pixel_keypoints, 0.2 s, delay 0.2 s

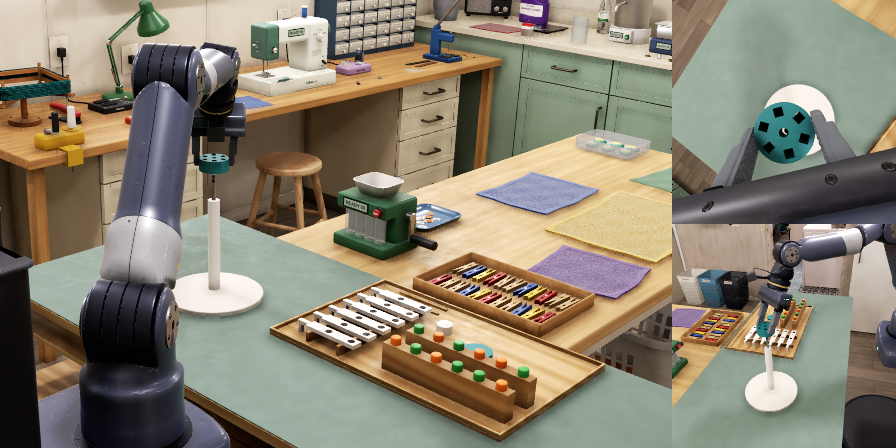R -236 -128 1970, -11 71 70, 99 0 16, 56. Base. Camera 869, 4 -94 -35

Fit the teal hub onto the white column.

R380336501362407502396408501 B500500500
